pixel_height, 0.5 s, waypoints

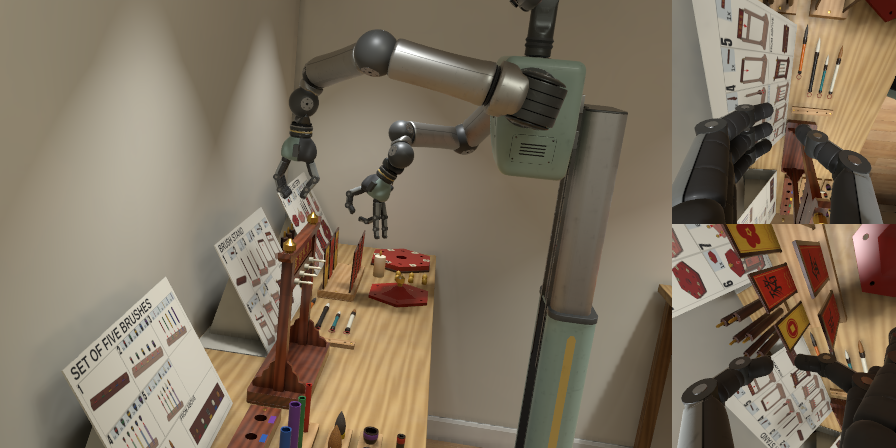R 102 500 2021, -49 87 8, 75 47 -47, 20, tips 0 -20 129, 23 103 129, 0 18 131, -23 98 134. L -74 384 1771, -2 100 0, 99 2 -14, 24, tips 0 22 145, 23 -20 146, 0 -20 146, -23 -20 146. Base. Camera 743, 2 25 97, 100 -9 0

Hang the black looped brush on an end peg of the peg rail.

R354216243500500500501t500500500i500500500m500500500r500504496 L317258182500500500501t500500500i500500500m500501500r500500500 B500500500
